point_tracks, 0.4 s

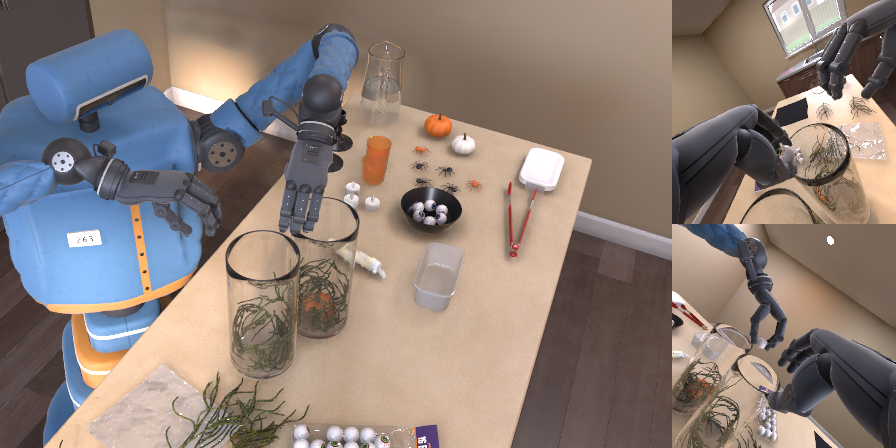R -223 -2 1139, 47 70 54, 88 -31 -37, 40, tips 17 19 123, 26 76 125, 6 75 125, -15 76 121. L -79 -7 1186, -23 87 43, -4 -45 89, 20, tips 17 -27 123, 25 -65 125, 6 -64 125, -14 -59 121. Camera 1087, 7 -76 -65
0: (152.9, 166.6, 1.075)
1: (183.3, 227.2, 1.150)
2: (213.2, 215.7, 1.128)
3: (0.017, 0.019, 0.123)
4: (0.026, 0.076, 0.125)
5: (0.006, 0.075, 0.125)
6: (-0.015, 0.076, 0.121)
10: (303.2, 153.8, 1.133)
11: (288.4, 213.3, 1.204)
12: (288.1, 224.1, 1.168)
13: (0.017, -0.027, 0.123)
14: (0.025, -0.065, 0.125)
15: (0.006, -0.064, 0.125)
16: (-0.014, -0.059, 0.121)

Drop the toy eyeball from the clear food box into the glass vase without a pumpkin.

0: (155.4, 176.2, 1.081)
1: (192.2, 232.6, 1.158)
2: (220.7, 216.3, 1.137)
3: (0.016, 0.018, 0.124)
4: (0.026, 0.075, 0.125)
6: (-0.016, 0.076, 0.121)
10: (278.6, 175.7, 1.131)
11: (262.9, 235.9, 1.193)
12: (262.9, 243.1, 1.171)
13: (0.018, -0.037, 0.121)
14: (0.024, -0.057, 0.123)
15: (0.006, -0.060, 0.123)
16: (-0.013, -0.059, 0.121)
